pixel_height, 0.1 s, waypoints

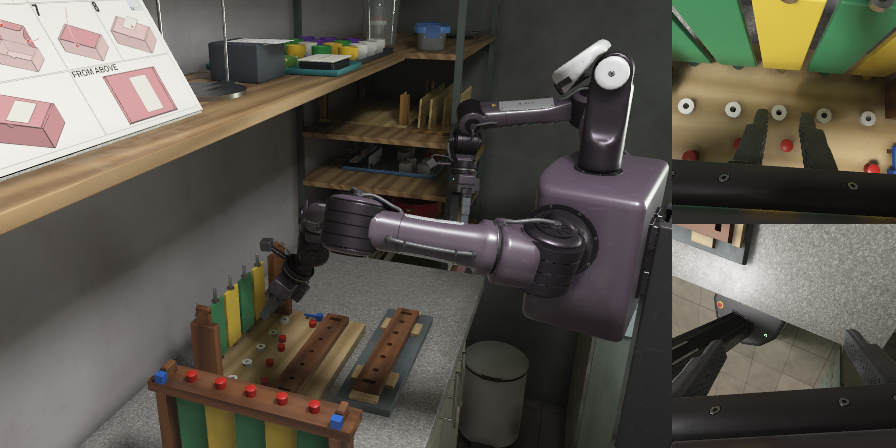R 328 597 1537, -8 96 -28, -3 28 96, 110. L -153 697 1226, -50 84 20, 37 0 93, 28. Base. Camera 828, 0 37 93, 100 0 0

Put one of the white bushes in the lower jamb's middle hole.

R457218231500506500500 L266315116502499499500 B500500500
